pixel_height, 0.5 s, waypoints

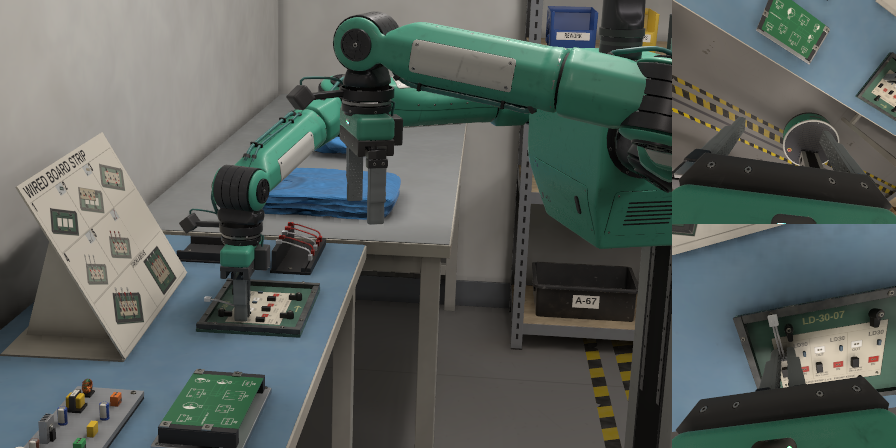R -145 634 1733, 0 100 -1, 12 0 99, 10. L 42 364 1412, 0 100 0, -20 0 98, 110. Base. Camera 653, 0 27 96, 100 -1 0

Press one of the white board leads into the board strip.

R241310020500500500515 L364201290500500500500 B500500500
